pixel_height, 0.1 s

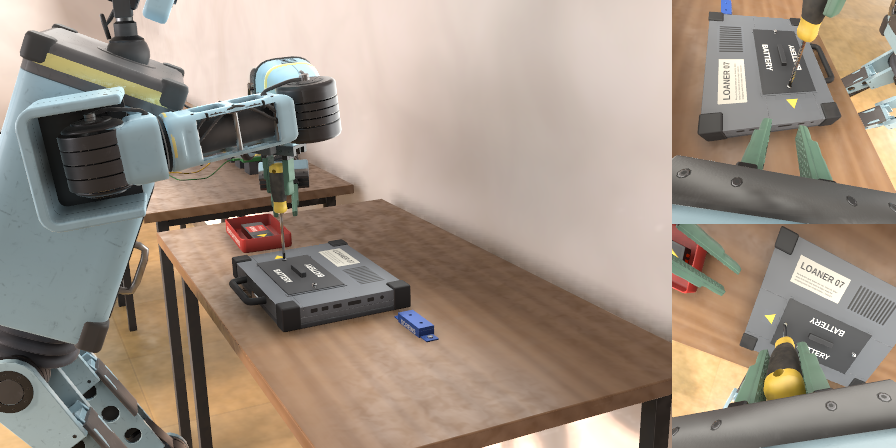R -130 384 1606, 1 100 4, 86 1 -51, 33. L -132 465 1733, 4 64 -76, -100 1 -4, 30. Base. Camera 584, -1 28 96, 100 5 0

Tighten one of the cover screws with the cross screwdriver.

R279188197500559500468 L285209119 B500500500
